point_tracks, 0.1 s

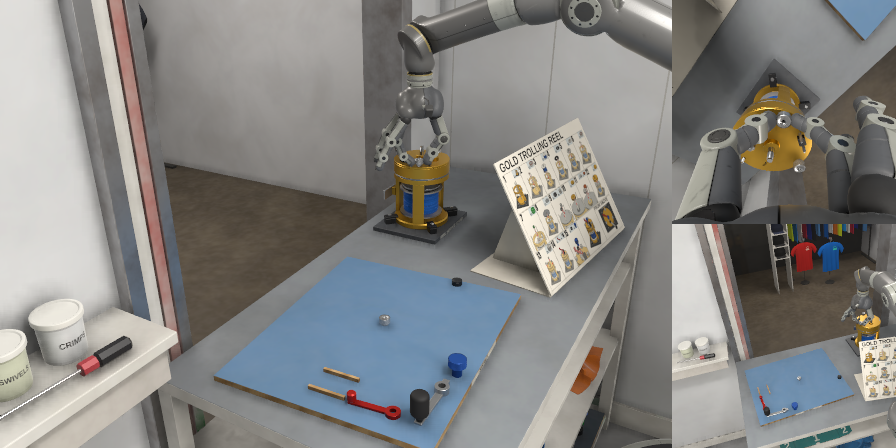R 201 -162 1582, 4 91 41, -100 6 -3, 16, tips 0 -21 175, 30 99 175, 0 18 178, -30 96 176. Base. Camera 1522, -4 -91 -41
0: (418.4, 107.4, 1.533)
1: (425.3, 155.7, 1.583)
2: (410.4, 156.5, 1.582)
3: (0.000, -0.021, 0.175)
4: (0.030, 0.099, 0.175)
5: (0.000, 0.018, 0.178)
6: (-0.030, 0.096, 0.176)
base: (0.000, 0.000, 0.000)

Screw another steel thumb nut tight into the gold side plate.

0: (418.2, 107.2, 1.532)
1: (422.0, 156.2, 1.578)
2: (413.2, 155.6, 1.585)
3: (0.000, -0.014, 0.173)
4: (0.030, 0.098, 0.175)
5: (0.000, 0.007, 0.174)
6: (-0.030, 0.094, 0.176)
